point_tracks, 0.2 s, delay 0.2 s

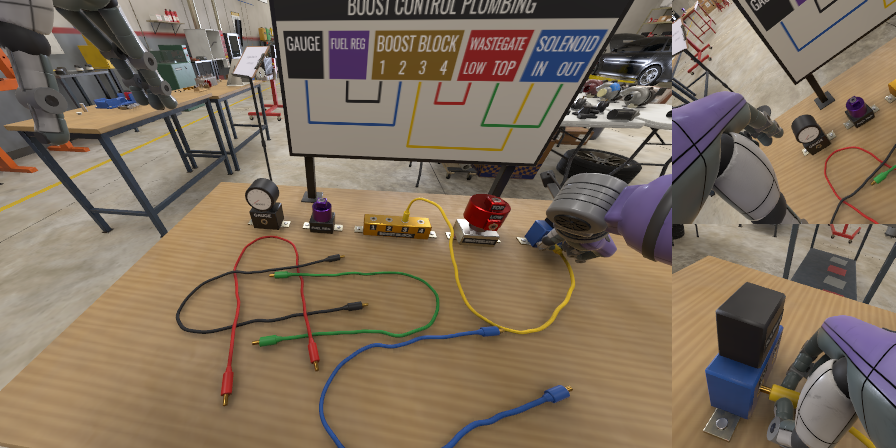R 484 60 501, 4 49 87, 99 7 -9, 1, tips 18 35 106, 19 57 108, 6 45 62, -10 43 56. L -202 -107 208, 0 78 63, -10 63 -77, 96, tips 15 12 123, 21 -106 124, 4 -106 125, -13 -107 122. Base. Camera 1228, 0 -78 -63
0: (605.4, 223.6, 0.397)
1: (546.2, 249.5, 0.502)
2: (556.5, 250.3, 0.501)
3: (0.018, 0.035, 0.106)
4: (0.019, 0.057, 0.108)
5: (0.006, 0.045, 0.062)
6: (-0.010, 0.043, 0.056)
10: (-5.9, -114.7, 0.133)
11: (49.9, 126.0, 0.163)
12: (161.2, 96.2, 0.253)
13: (0.015, 0.012, 0.123)
14: (0.021, -0.106, 0.124)
15: (0.004, -0.106, 0.125)
16: (-0.013, -0.107, 0.122)
base: (0.000, 0.000, 0.000)

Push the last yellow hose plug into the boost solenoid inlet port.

0: (603.2, 222.6, 0.400)
1: (545.0, 248.2, 0.506)
2: (554.7, 249.0, 0.504)
3: (0.021, 0.056, 0.092)
4: (0.024, 0.036, 0.093)
5: (0.006, 0.045, 0.063)
10: (-5.0, -114.0, 0.133)
11: (50.4, 126.1, 0.164)
12: (161.4, 96.3, 0.254)
